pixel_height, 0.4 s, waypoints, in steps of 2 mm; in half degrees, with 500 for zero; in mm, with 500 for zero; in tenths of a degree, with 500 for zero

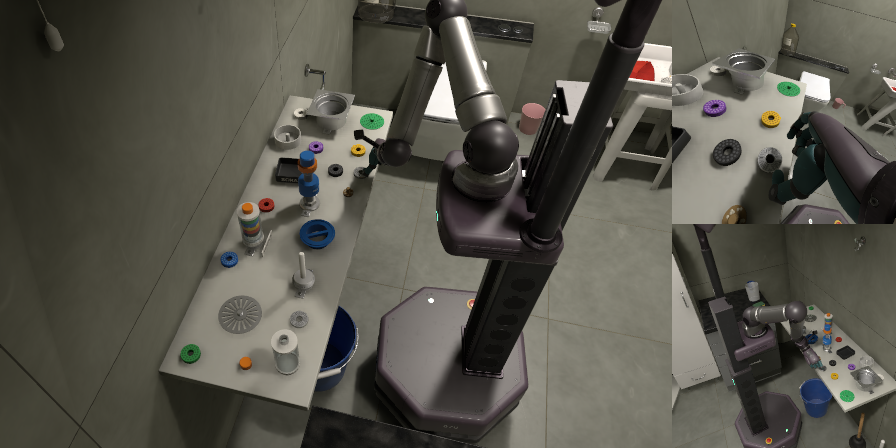R 88 1205 1212, -40 91 12, 30 0 95, 34, tips 16 13 109, 15 81 110, 6 43 74, -10 40 66, -21 39 60. Base. Camera 2070, 0 77 63, 100 0 0

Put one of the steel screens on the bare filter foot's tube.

R359172411500500500501t500500500i500500500m500500500r500500500l500500500 B500500500
